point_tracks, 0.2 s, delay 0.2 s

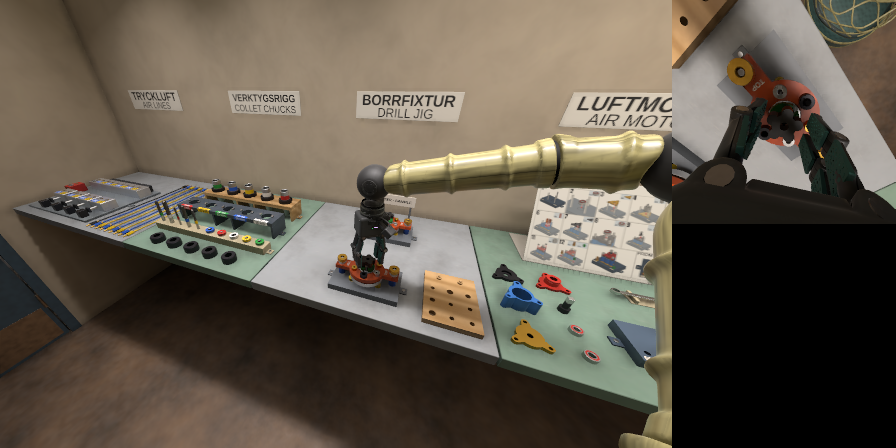R 95 96 682, 0 86 51, -97 13 -20, 54. Base. Head -2 31. Camera 537, 0 -86 -51
0: (370.1, 220.5, 0.621)
1: (378.8, 253.6, 0.689)
2: (355.1, 257.5, 0.674)
base: (0.000, 0.000, 0.000)
head: (-0.042, 0.538)

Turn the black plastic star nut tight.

0: (370.2, 220.7, 0.620)
1: (376.3, 251.2, 0.700)
2: (357.5, 260.5, 0.663)
head: (-0.040, 0.538)
